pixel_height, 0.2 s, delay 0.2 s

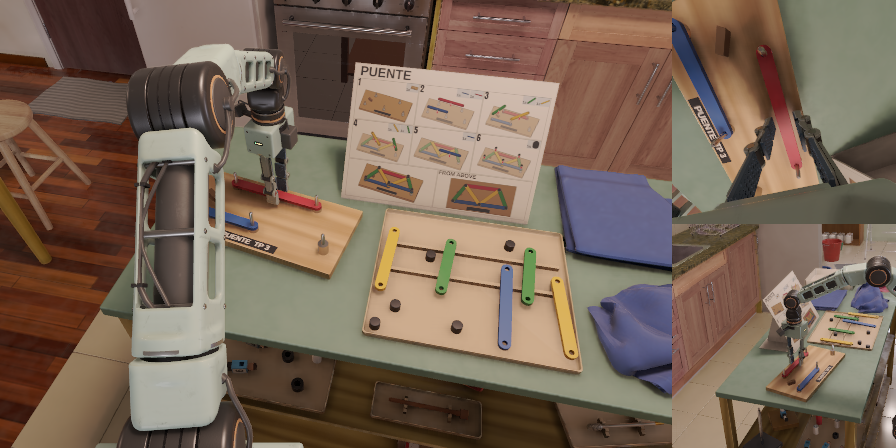R -128 698 773, 0 100 0, 38 0 93, 34. Base. Camera 748, 0 72 69, 100 0 0

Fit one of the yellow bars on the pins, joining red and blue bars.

R276184062500500500500 B500500500
